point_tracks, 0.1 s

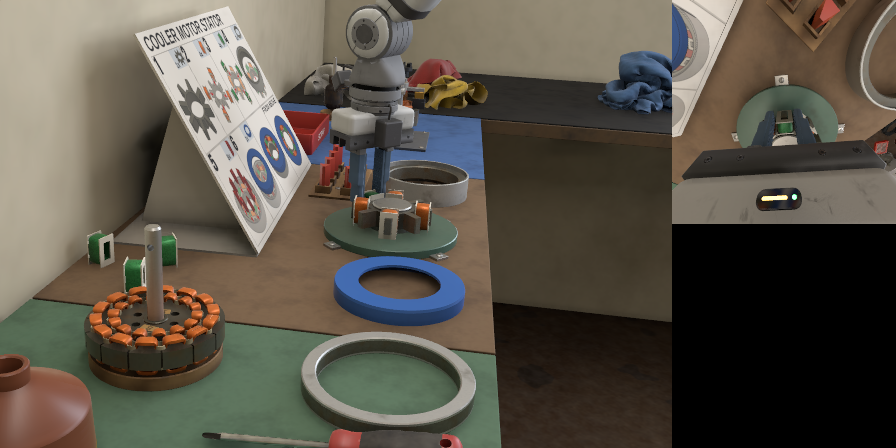R 45 -44 1103, -5 93 35, 81 -16 56, 27. Camera 382, 5 -94 -34
0: (373.0, 108.4, 1.060)
1: (353.6, 194.5, 1.089)
2: (380.0, 189.8, 1.116)

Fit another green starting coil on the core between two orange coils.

0: (373.3, 96.7, 1.056)
1: (353.8, 183.4, 1.085)
2: (380.3, 179.0, 1.111)
